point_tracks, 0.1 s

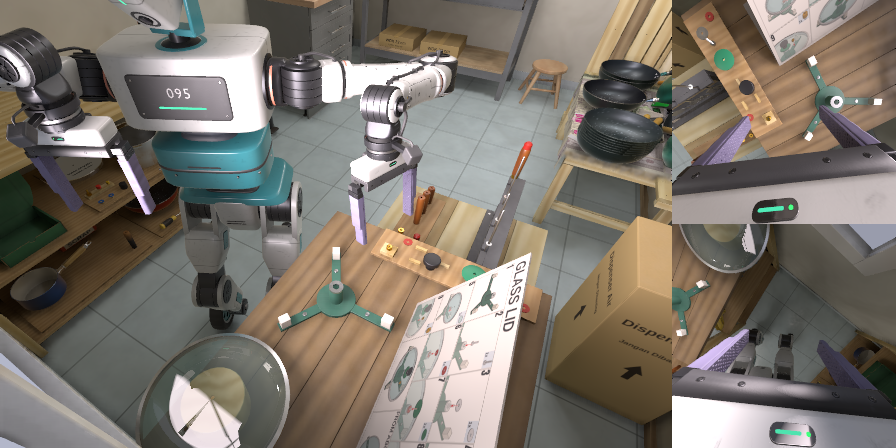R -411 -37 661, 0 71 71, -100 -4 4, 128. L 107 -3 779, 11 79 61, -78 45 -44, 128. Base. Camera 716, 0 -71 -71
0: (77.0, 146.9, 0.576)
1: (149.9, 204.5, 0.658)
2: (71.0, 201.6, 0.664)
10: (383.2, 173.3, 0.707)
11: (358.9, 237.7, 0.747)
12: (408.5, 207.2, 0.812)
base: (0.000, 0.000, 0.000)

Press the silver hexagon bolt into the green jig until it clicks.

base: (0.000, 0.000, 0.001)
